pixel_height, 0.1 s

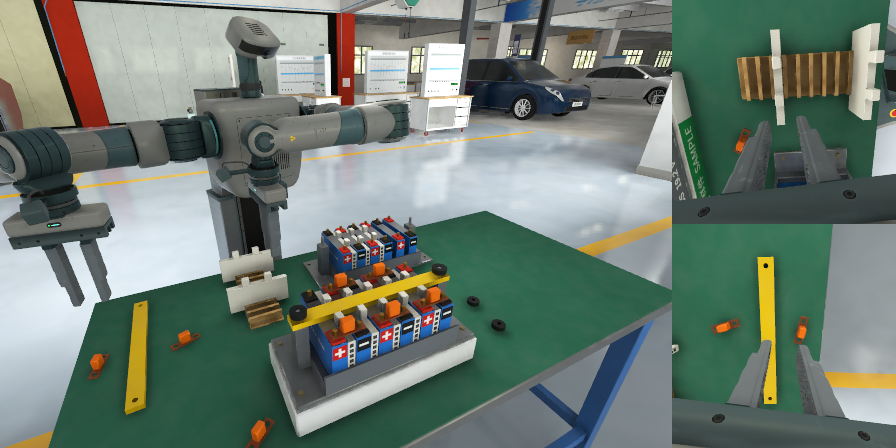R -451 361 485, 0 100 0, -95 0 -31, 32. L -158 381 692, 0 100 1, -50 -1 87, 32. Base. Camera 538, -1 42 91, 100 2 0

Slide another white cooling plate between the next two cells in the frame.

R091294177 L265258133498509501500 B500500500
